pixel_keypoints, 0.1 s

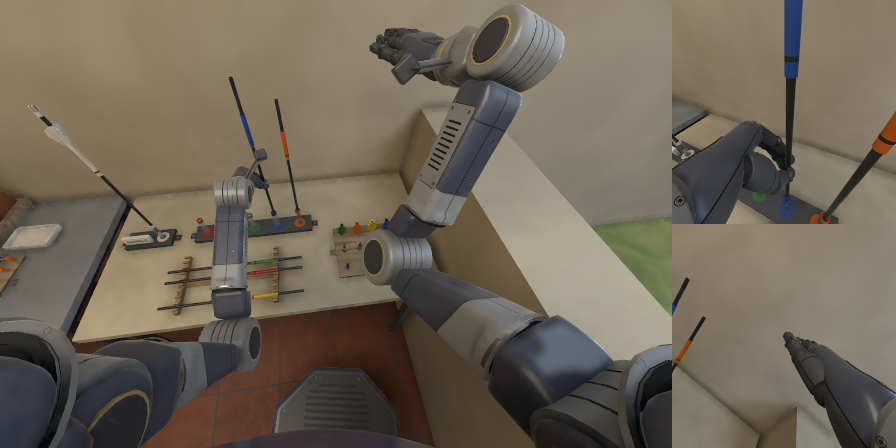R 116 -257 484, -14 16 98, -27 -96 11, 29, tips 55 104 74, 26 141 100, 5 153 102, -18 145 97, -40 123 85. L -224 -124 777, 36 9 93, 74 58 -34, 2, tips 16 -37 124, 24 -54 126, 6 -53 125, -9 -40 59, -20 -38 54. Base. Camera 790, 0 -59 -81

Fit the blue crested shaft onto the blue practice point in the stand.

R589216500562314501555285499i500502497m500500500r500500500l500500500 L402433530430449528428446524t501493497i499504498m500504498r500500500l501500501 B500500500
